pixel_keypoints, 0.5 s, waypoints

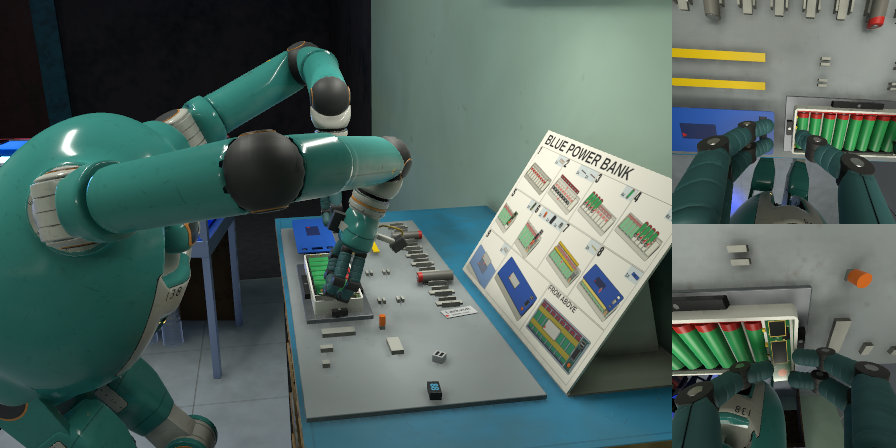R -9 111 1025, -37 89 25, 14 32 -94, 15, tips 0 -19 130, 12 16 132, -12 11 129. L -4 -6 1210, 3 95 32, 12 31 -94, 22, tips 0 20 145, 12 -19 147, -12 -19 147. Base. Camera 481, -2 -95 -32

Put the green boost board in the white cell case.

R522501499492591501496607496t500497500i500503500m500503500 L495402500498498502495490498t500496499i500504499m500503499 B500500500
